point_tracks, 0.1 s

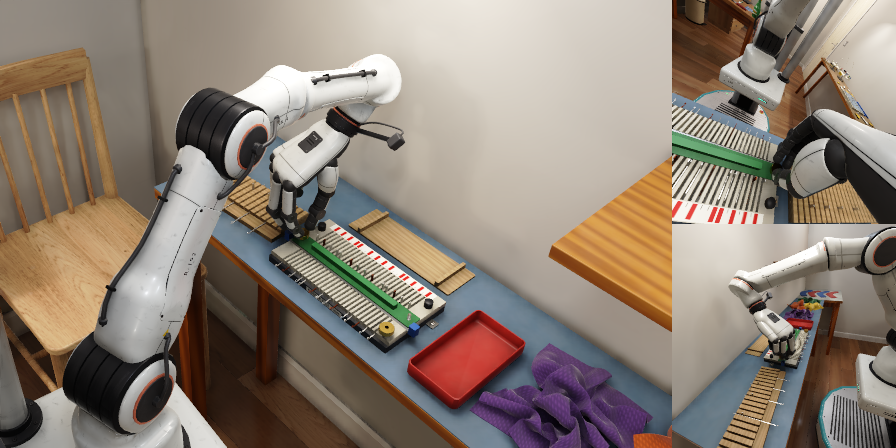R -61 -1 1395, -8 79 61, -86 25 -44, 8, tips 22 52 177, 33 81 178, 9 81 178, -14 57 94, -30 56 84. Base. Camera 936, 8 -78 -62
0: (305.6, 169.3, 1.321)
1: (308.8, 220.7, 1.401)
2: (295.5, 224.5, 1.389)
3: (0.022, 0.052, 0.177)
4: (0.033, 0.081, 0.178)
5: (0.009, 0.081, 0.178)
6: (-0.014, 0.057, 0.094)
7: (-0.030, 0.056, 0.084)
base: (0.000, 0.000, 0.000)

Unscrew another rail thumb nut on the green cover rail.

0: (305.9, 173.4, 1.325)
1: (308.1, 223.1, 1.407)
2: (296.1, 228.3, 1.392)
4: (0.033, 0.081, 0.177)
5: (0.009, 0.082, 0.178)
